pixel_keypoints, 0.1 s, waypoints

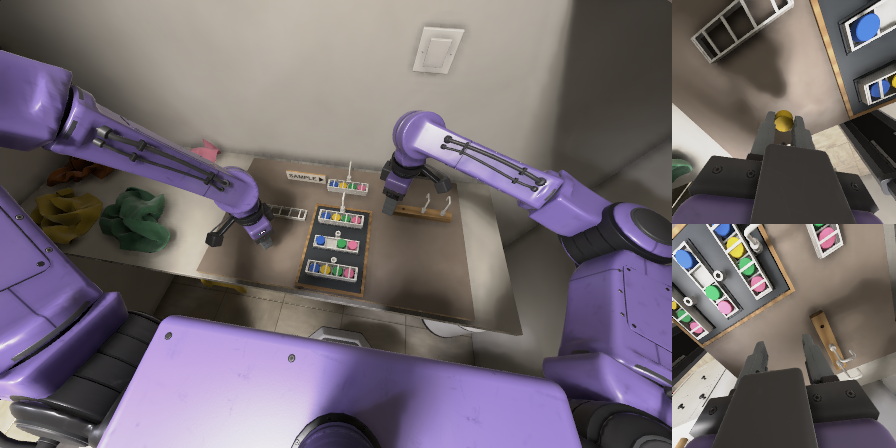R 150 -57 592, 0 52 86, 50 -74 45, 51. L -194 41 602, -1 51 86, 65 66 -38, 26. Base. Head 9 59. Camera 629, 0 -52 -86

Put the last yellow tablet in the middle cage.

R593402531572465527581440525 L449481509460526508455510508 B500500500 E500500
